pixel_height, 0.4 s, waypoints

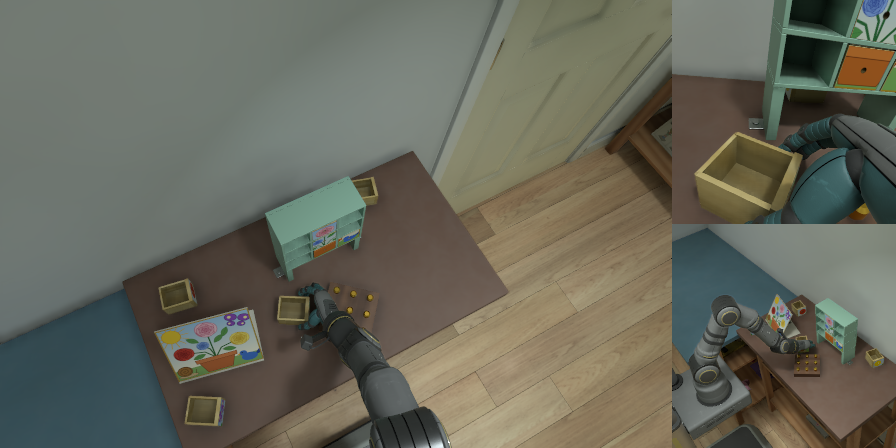R -48 1068 271, -56 83 3, 5 0 100, 61, tips 13 3 105, 20 76 106, 5 76 106. Base. Camera 1098, 2 91 41, 100 -2 0

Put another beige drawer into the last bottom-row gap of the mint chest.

R304309030500499515488t500507500i500495500m500491500 B500500500
